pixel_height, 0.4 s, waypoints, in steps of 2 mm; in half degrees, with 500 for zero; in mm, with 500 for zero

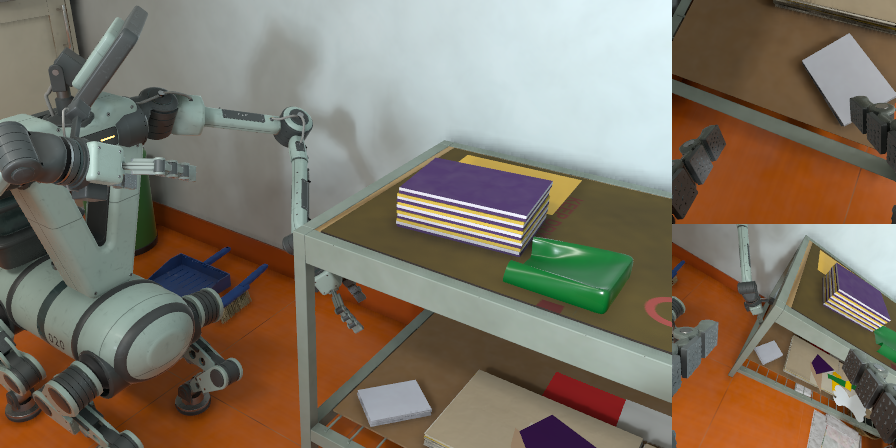R -266 422 963, 53 46 71, 85 -29 -45, 116. L 56 957 1365, 59 81 -5, -8 0 -100, 116. Camera 1275, 0 46 89, 100 1 0

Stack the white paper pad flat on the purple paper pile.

R163178426500500500500 L390373110498469518500
